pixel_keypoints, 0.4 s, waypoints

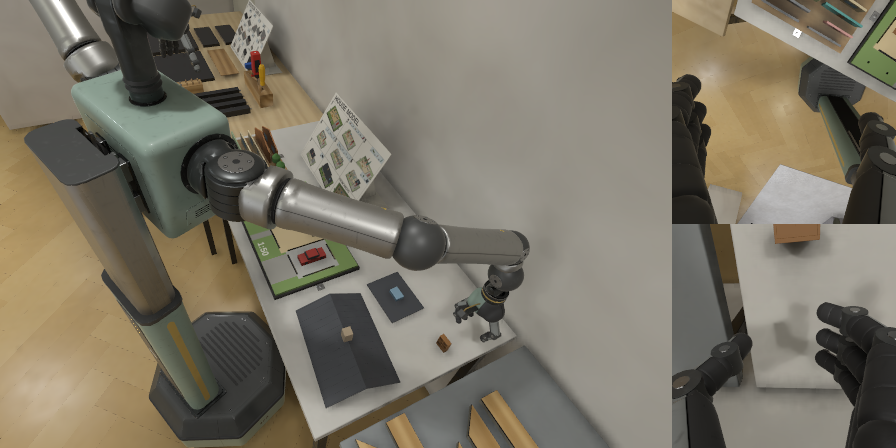R 380 279 1051, -5 70 71, -49 -64 59, 55, tips 0 -37 145, 23 35 147, 0 35 146, -23 35 147. L -484 -521 1210, -7 68 73, 74 53 -42, 126, tips 0 76 145, 23 -74 147, 0 -74 147, -23 -74 147. Base. Camera 995, 7 -68 -73

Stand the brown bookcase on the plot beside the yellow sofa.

R652614502648669500627633504t500500500i500500500m500500500r500500500 L339192501361265501335241501 B482507502
